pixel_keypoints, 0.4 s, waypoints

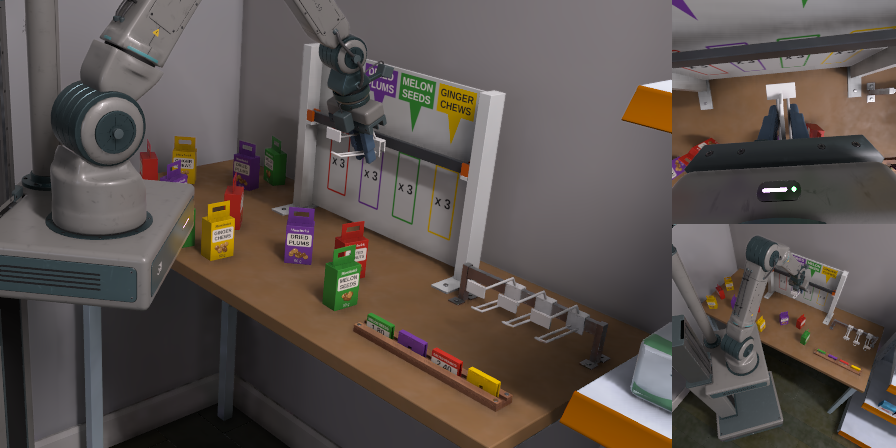R 58 -137 1728, 20 79 59, 69 31 -66, 16. Base. Camera 707, 8 -93 -36

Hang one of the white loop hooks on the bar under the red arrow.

R481270558489345552496348559
